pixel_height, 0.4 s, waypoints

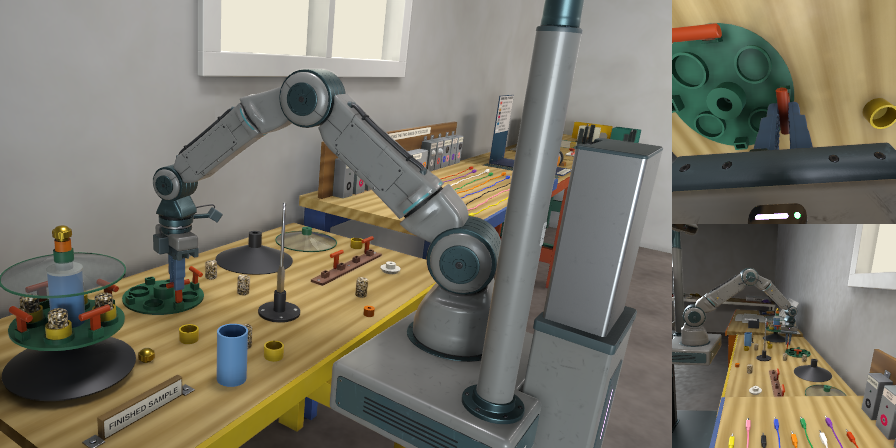R -307 505 1134, 0 100 0, 64 0 -77, 10. Base. Camera 570, 2 29 96, 100 -7 0

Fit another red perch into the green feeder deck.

R177282064500500500490 B500500500
